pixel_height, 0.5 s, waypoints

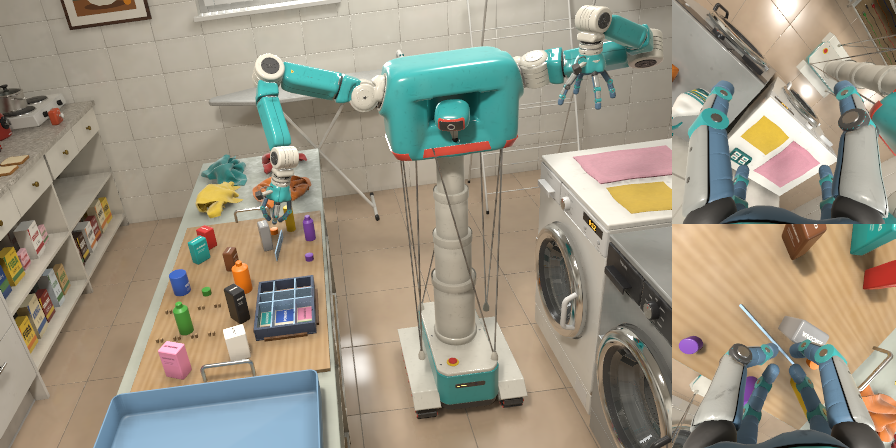R -302 869 1693, -30 95 2, -8 -5 100, 22, tips 0 -18 124, 18 0 123, 0 17 123, -17 0 123. L 640 574 1648, 0 100 0, -100 0 -5, 126, tips 0 73 123, 73 0 123, 0 -73 123, -73 0 123. Base. Camera 996, -6 47 88, 99 12 0

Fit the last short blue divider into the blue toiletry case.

R274218123476581498499i500500499m500500500r499500500 L586097422 B500500500
